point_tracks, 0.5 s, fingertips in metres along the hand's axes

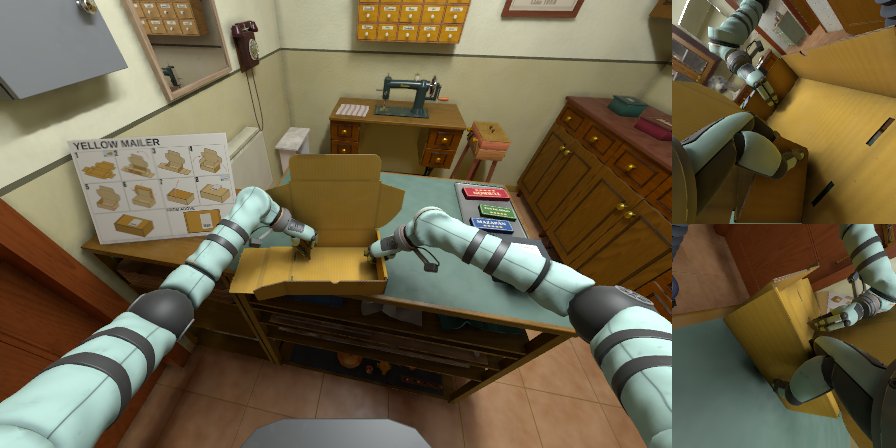R 120 100 675, 6 46 89, -100 2 5, 4, tips 12 34 101, 17 50 103, 3 50 103. L -74 75 687, 14 66 73, -99 5 15, 0, tips 26 -31 102, 17 -35 103, 4 -27 99. Base. Head 0 40. Camera 566, 0 -71 -70
0: (383.3, 241.9, 0.569)
1: (382.4, 258.7, 0.674)
2: (373.8, 258.8, 0.675)
3 thumb: (0.012, 0.034, 0.101)
4 index: (0.017, 0.050, 0.103)
5 middle: (0.003, 0.050, 0.103)
10: (298.2, 221.2, 0.599)
11: (305.3, 249.6, 0.689)
12: (312.2, 249.4, 0.686)
13 thumb: (0.026, -0.031, 0.102)
14 index: (0.017, -0.035, 0.103)
15 middle: (0.004, -0.027, 0.099)
base: (0.000, 0.000, 0.000)
head: (-0.002, 0.698)

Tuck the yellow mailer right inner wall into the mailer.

0: (391.3, 242.6, 0.571)
1: (381.1, 259.6, 0.677)
2: (374.1, 259.0, 0.676)
3 thumb: (0.017, 0.057, 0.089)
4 index: (0.017, 0.038, 0.098)
5 middle: (0.003, 0.043, 0.100)
10: (298.2, 221.3, 0.599)
11: (305.6, 249.5, 0.689)
12: (312.4, 249.2, 0.686)
13 thumb: (0.007, -0.055, 0.089)
14 index: (0.013, -0.017, 0.091)
15 middle: (0.005, -0.028, 0.099)
head: (0.000, 0.697)
